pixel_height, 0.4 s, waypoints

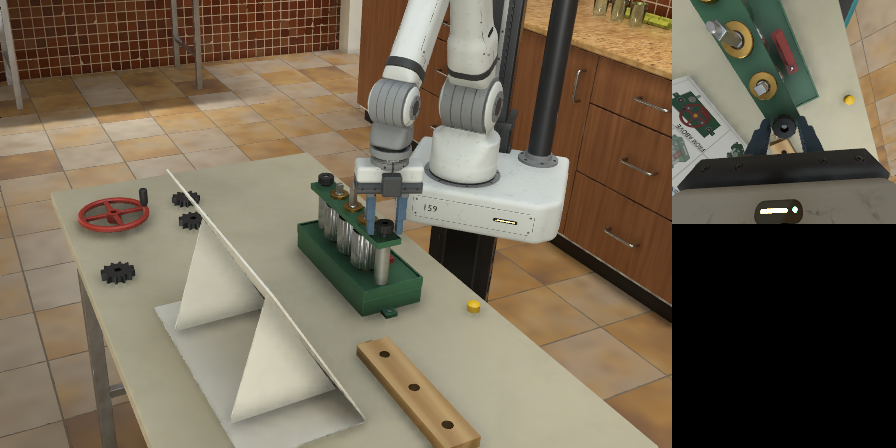R 108 613 1162, 0 100 0, 100 0 8, 39. Base. Camera 776, 2 47 89, 100 -4 0

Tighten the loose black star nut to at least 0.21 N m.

R384225164500400500500 B500500500
